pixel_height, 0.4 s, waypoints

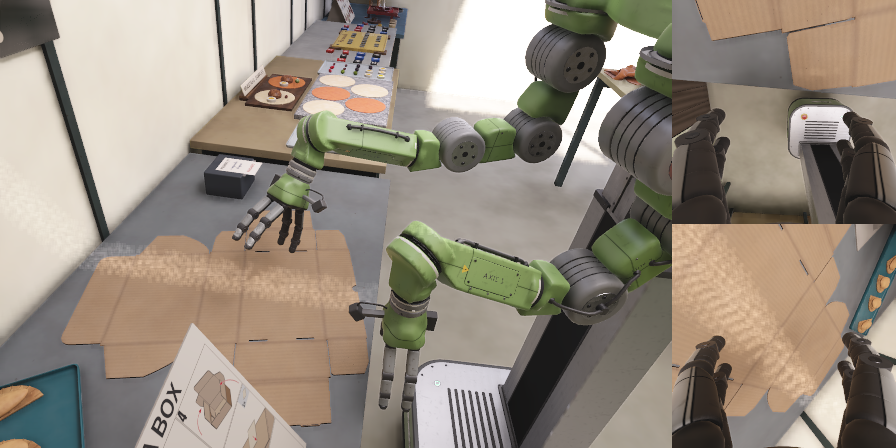R -108 580 734, -40 83 -40, -52 -56 -65, 126, tips 18 -74 147, 18 74 147, -18 74 147, -18 -74 147. L 145 643 484, 0 100 0, 9 0 100, 126, tips 18 74 147, 18 -74 147, -18 -74 147, -18 74 147. Base. Camera 697, 4 58 81, 100 -7 0

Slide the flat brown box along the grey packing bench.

R274222126545452504500t500500500i500500500m500500500r500500500 L393363054500500500500 B500500500
